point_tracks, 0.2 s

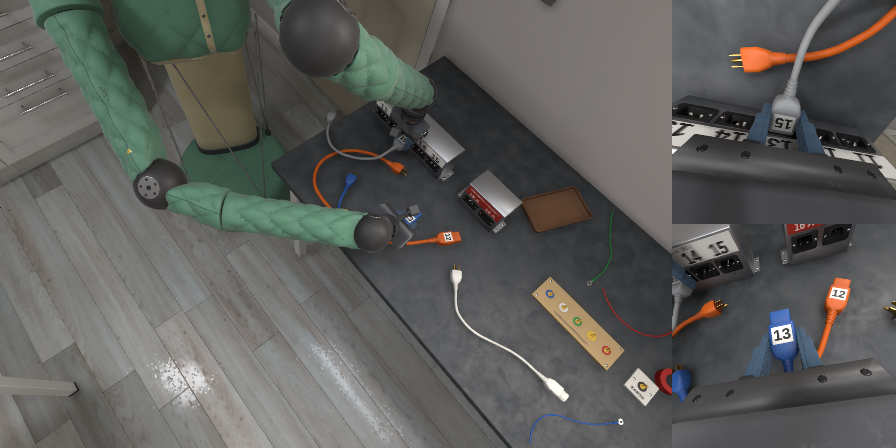R 193 -10 1102, 53 -15 83, 63 73 -27, 33. L 199 -247 1224, -7 40 92, -63 -73 27, 33. Base. Camera 1053, 6 -40 -91
0: (387.4, 225.8, 1.001)
1: (399.6, 212.1, 1.109)
2: (412.8, 226.3, 1.094)
10: (410.5, 115.3, 1.114)
11: (395.3, 135.0, 1.231)
12: (407.0, 146.8, 1.217)
base: (0.000, 0.000, 0.000)

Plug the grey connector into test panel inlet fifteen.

0: (387.6, 225.9, 1.002)
1: (403.8, 216.5, 1.105)
2: (408.8, 221.8, 1.099)
10: (407.7, 117.4, 1.111)
11: (396.3, 140.5, 1.223)
12: (400.8, 145.1, 1.218)
base: (0.000, 0.000, 0.001)
